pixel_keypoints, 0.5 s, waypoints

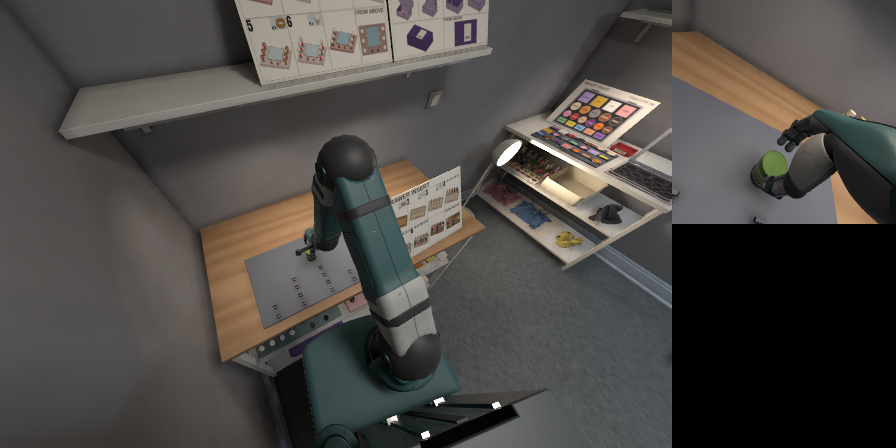R -106 99 915, -15 65 74, -27 -75 60, 51, tips 15 14 124, 24 80 126, 6 80 126. Base. Head -16 51. Camera 859, 0 -62 -78

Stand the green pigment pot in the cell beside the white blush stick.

R475511514475546518473529509t500503500i500498500m500498500 B500500500
